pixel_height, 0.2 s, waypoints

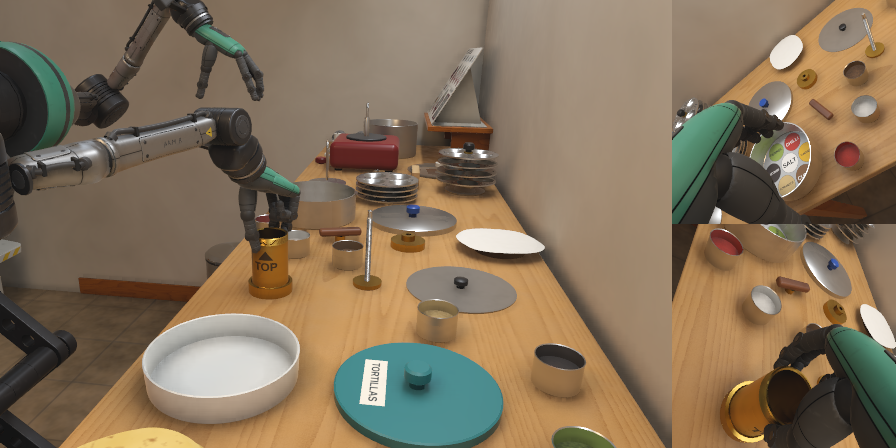R -109 291 809, 1 100 2, 51 -2 86, 50, tips 9 14 124, 25 77 125, 7 82 125, -10 40 60, -21 40 54. L -220 88 1109, 0 100 0, -99 0 12, 96, tips 15 12 123, 21 -106 124, 4 -106 125, -13 -107 122, -28 -104 102. Base. Camera 384, 1 31 95, 100 -2 0

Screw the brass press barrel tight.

R266244081498512501485t509545485i497479495m499476493r500501497l500501498 L228093296500500500500 B500500500
